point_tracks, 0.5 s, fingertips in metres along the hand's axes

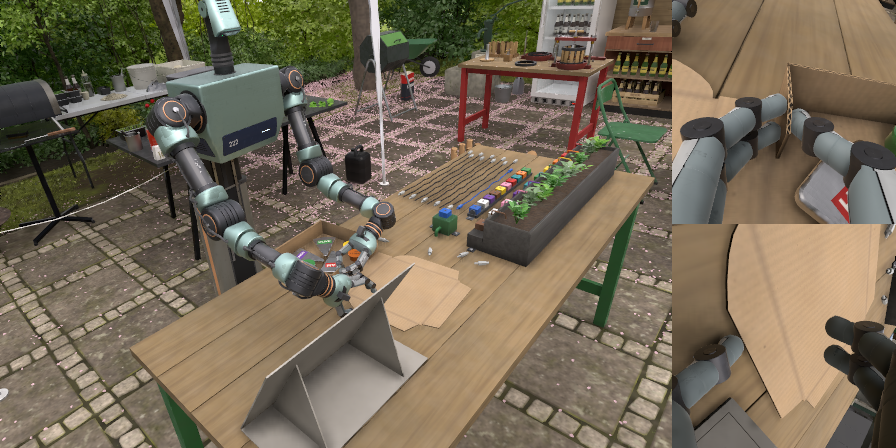R 74 209 1245, 65 33 68, 49 -87 -4, 59, tips 0 -38 146, 12 37 147, -12 37 147. L 19 142 1384, -59 72 -36, -78 -40 49, 1, tips 0 10 146, 12 -6 147, -12 -9 148. Base. Camera 832, -8 -87 -48
0: (333.5, 288.4, 1.163)
1: (354.8, 310.9, 1.246)
2: (368.7, 286.3, 1.243)
3 thumb: (0.000, -0.038, 0.146)
4 index: (0.012, 0.037, 0.147)
5 middle: (-0.012, 0.037, 0.147)
10: (363.5, 240.3, 1.426)
11: (338.6, 267.5, 1.389)
12: (343.9, 270.6, 1.379)
13 thumb: (0.000, 0.010, 0.146)
14 index: (0.012, -0.006, 0.147)
15 middle: (-0.012, -0.009, 0.148)
base: (0.000, 0.000, 0.000)

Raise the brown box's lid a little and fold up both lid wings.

0: (333.5, 288.5, 1.163)
1: (354.8, 310.9, 1.246)
2: (368.7, 286.3, 1.243)
5 middle: (-0.012, 0.038, 0.147)
10: (363.1, 238.6, 1.422)
11: (338.2, 266.0, 1.385)
12: (343.3, 268.9, 1.375)
13 thumb: (0.000, -0.012, 0.134)
14 index: (0.012, 0.006, 0.139)
15 middle: (-0.012, 0.010, 0.138)
